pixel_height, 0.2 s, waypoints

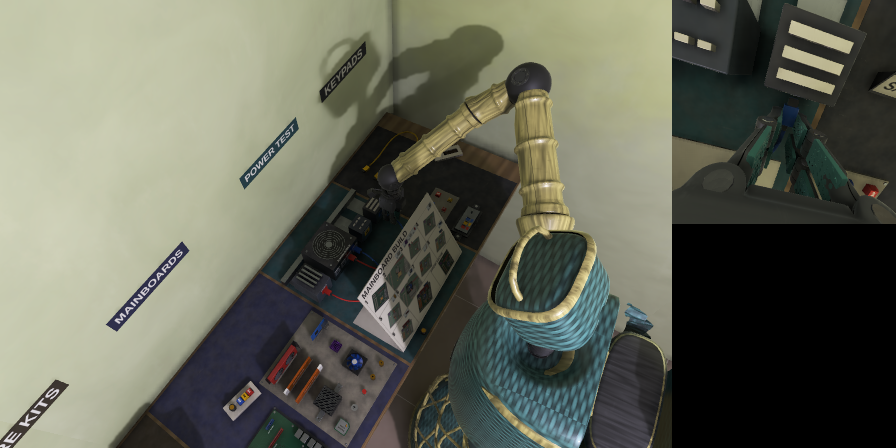R 37 1459 927, 0 100 -1, 56 1 83, 16. Base. Camera 1513, -10 85 53, 99 11 0

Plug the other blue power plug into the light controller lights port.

R390214054501500500485 B500500501
